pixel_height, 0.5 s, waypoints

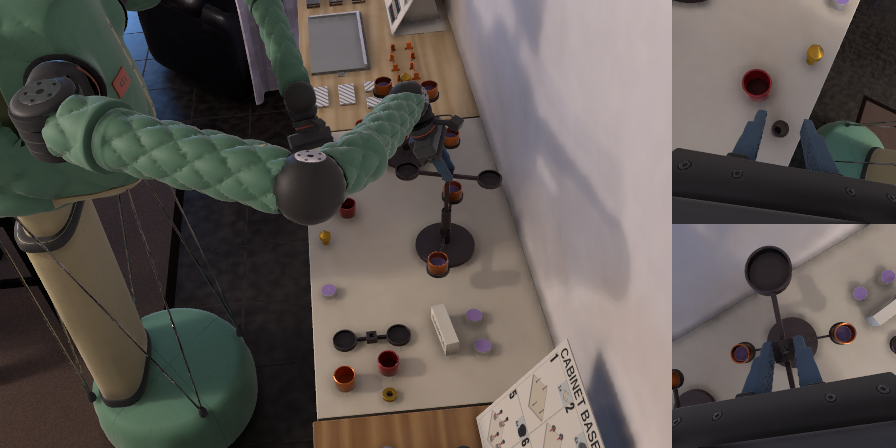R 167 1138 1250, 42 90 -11, -23 -1 -97, 24. L -148 1299 1440, 18 81 -56, -95 0 -31, 41. Base. Camera 1397, -6 72 69, 100 8 0

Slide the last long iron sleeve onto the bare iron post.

R446186209500500500477 L320185060500500500500 B500500500
